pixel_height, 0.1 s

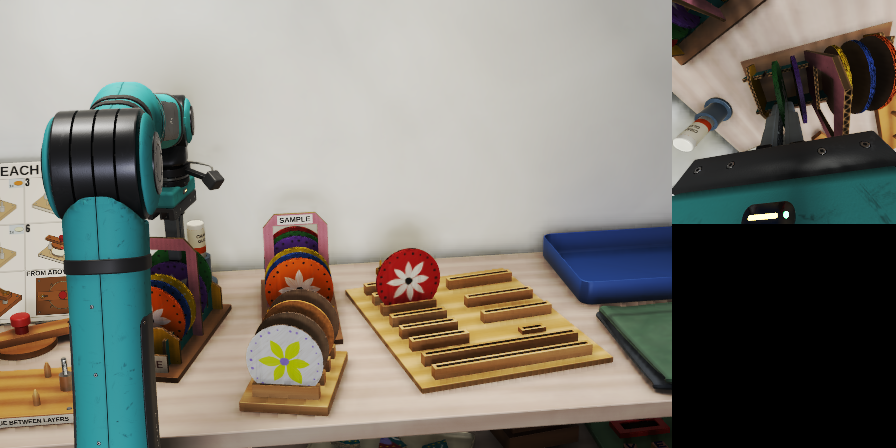R -288 581 1606, 0 100 0, -19 0 -98, 5. Camera 716, -1 32 95, 100 3 0

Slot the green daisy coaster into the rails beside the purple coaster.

R176252132500500500495
